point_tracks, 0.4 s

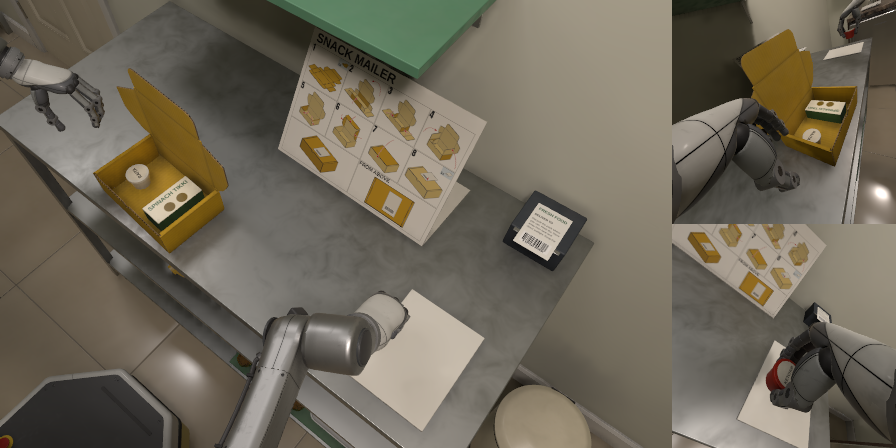R 64 188 946, 1 53 85, 65 -65 40, 38, tips 14 21 134, 25 74 136, 7 77 136, -11 69 131. L -551 -215 1159, 15 68 72, -98 18 3, 62, tips 12 -12 134, 25 -90 136, 6 -90 136, -11 -90 131. Base. Camera 1872, 0 -53 -85
0: (375.5, 303.5, 0.845)
1: (361.4, 343.8, 0.935)
2: (382.1, 319.4, 0.958)
3: (0.014, 0.021, 0.134)
4: (0.025, 0.074, 0.136)
5: (0.007, 0.077, 0.136)
6: (-0.011, 0.069, 0.131)
10: (46.0, 72.2, 1.073)
11: (57.3, 125.4, 1.160)
12: (94.6, 118.1, 1.158)
13: (0.012, -0.012, 0.134)
14: (0.025, -0.090, 0.136)
15: (0.006, -0.090, 0.136)
16: (-0.011, -0.090, 0.131)
base: (0.000, 0.000, 0.000)

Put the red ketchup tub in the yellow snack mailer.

0: (309.8, 266.9, 0.878)
1: (305.6, 306.5, 0.971)
2: (320.1, 289.3, 0.988)
3: (0.015, 0.032, 0.132)
4: (0.024, 0.068, 0.134)
5: (0.007, 0.072, 0.134)
6: (-0.011, 0.070, 0.131)
10: (45.7, 55.1, 1.100)
11: (62.3, 116.7, 1.157)
12: (94.4, 103.6, 1.139)
15: (0.006, -0.090, 0.135)
